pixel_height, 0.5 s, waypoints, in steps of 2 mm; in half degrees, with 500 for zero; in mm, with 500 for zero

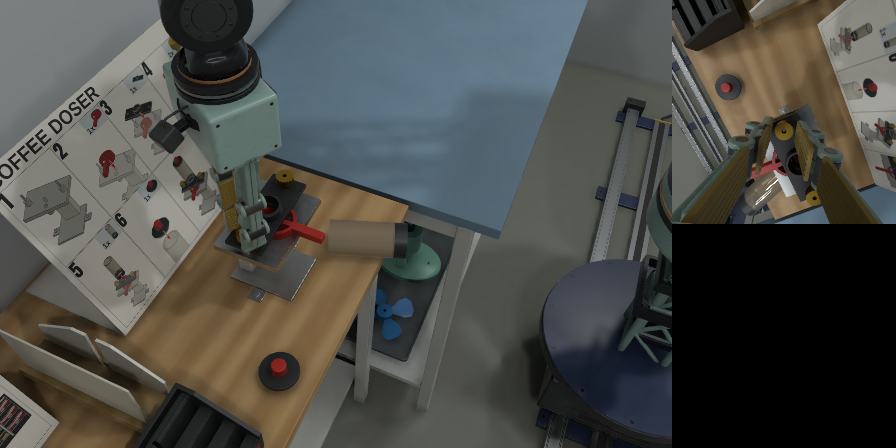R -125 653 546, 0 100 0, -55 0 83, 34. Camera 1629, 0 77 64, 100 0 0

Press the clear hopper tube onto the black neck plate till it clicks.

R261201501499468498500
